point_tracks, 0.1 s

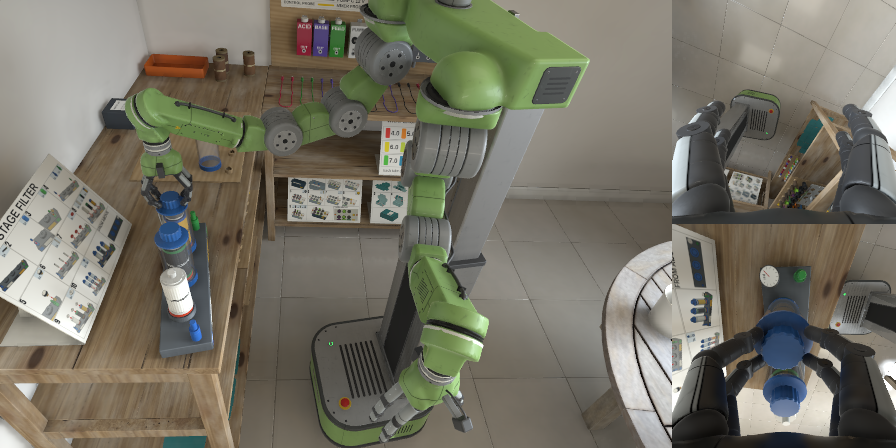R -428 -67 1107, -8 73 68, 97 -11 23, 44, tips 18 -30 147, 18 30 147, -18 30 146, -18 -29 146. L 142 329 756, -8 73 68, -91 22 -34, 126, tips 18 74 147, 18 -74 147, -18 -74 147, -18 74 147. Base. Camera 965, 8 -73 -68
0: (160.3, 158.7, 1.025)
1: (156.6, 198.4, 1.100)
2: (182.7, 195.9, 1.114)
3: (0.018, -0.030, 0.147)
4: (0.018, 0.030, 0.147)
5: (-0.018, 0.030, 0.146)
6: (-0.018, -0.029, 0.146)
10: (431.0, 376.4, 0.674)
11: (379.0, 424.8, 0.731)
12: (449.5, 394.3, 0.781)
13: (0.018, 0.074, 0.147)
14: (0.018, -0.074, 0.147)
15: (-0.018, -0.074, 0.147)
16: (-0.018, 0.074, 0.147)
base: (0.000, 0.000, 0.000)

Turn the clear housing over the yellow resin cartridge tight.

0: (160.6, 158.5, 1.025)
1: (159.3, 200.6, 1.094)
2: (180.1, 193.8, 1.119)
3: (0.018, -0.025, 0.146)
4: (0.018, 0.022, 0.145)
5: (-0.018, 0.023, 0.145)
6: (-0.018, -0.023, 0.145)
10: (431.1, 376.4, 0.674)
11: (379.1, 424.9, 0.731)
12: (449.6, 394.3, 0.780)
